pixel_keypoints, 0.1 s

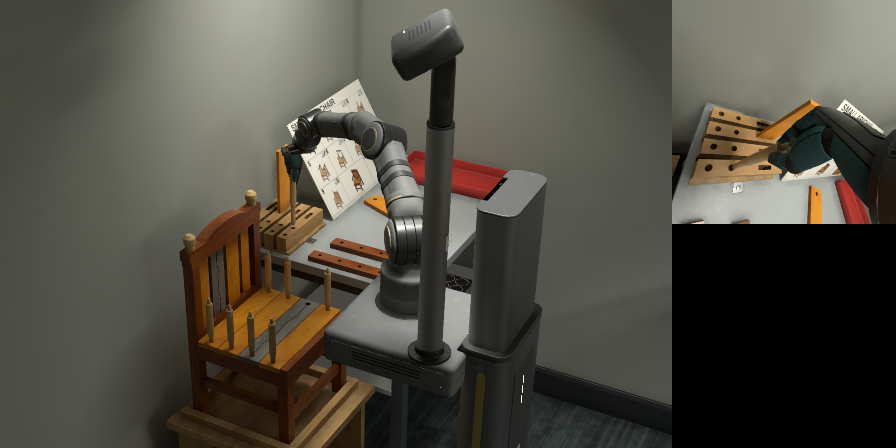R -115 -128 2911, 0 88 47, -44 -42 79, 5, tips 13 28 104, 13 52 105, 5 38 53. Base. Camera 1782, 0 -88 -47

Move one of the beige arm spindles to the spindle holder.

R455369500457433502454429499t501511496i502489496m500500500 B500500500
